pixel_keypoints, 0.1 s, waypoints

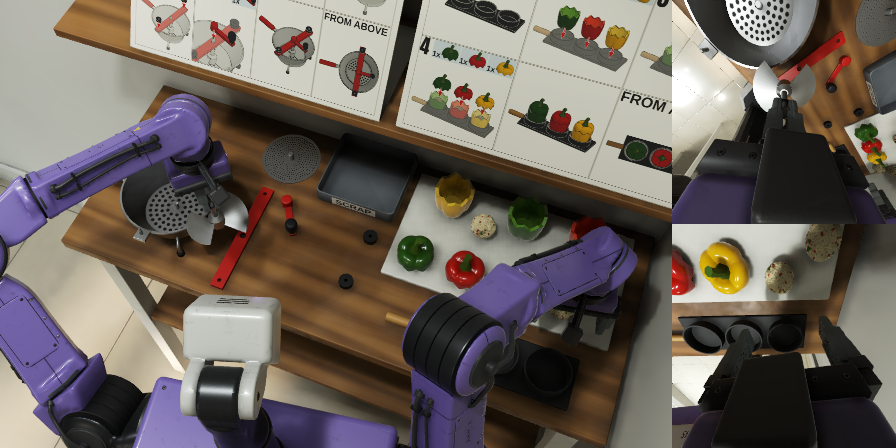R 377 153 1231, 4 50 87, 97 17 -15, 94. L -214 -40 1284, 5 50 87, 93 -33 14, 9. Base. Camera 1268, -4 -50 -87

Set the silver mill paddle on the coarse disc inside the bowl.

R746592500 L335377514357436513346442514 B500500500
